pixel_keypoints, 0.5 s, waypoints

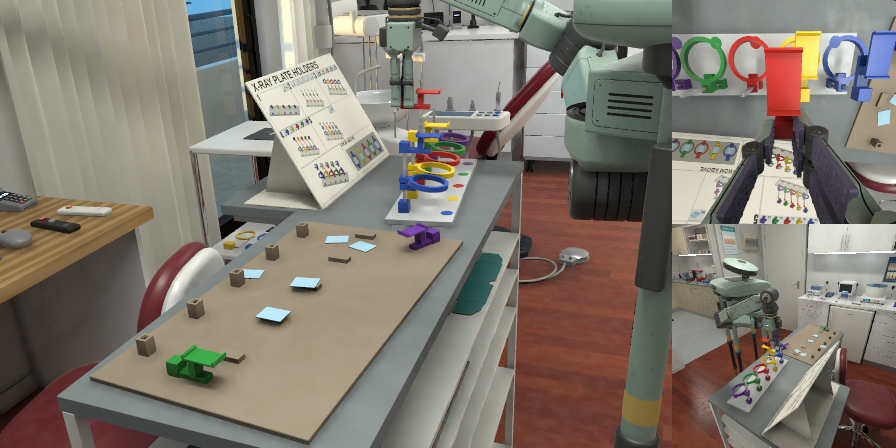R 137 -255 1311, 3 93 37, -31 37 -88, 17. Base. Camera 468, -7 -93 -37

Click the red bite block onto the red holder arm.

R584234541585320537582324543 B500500500
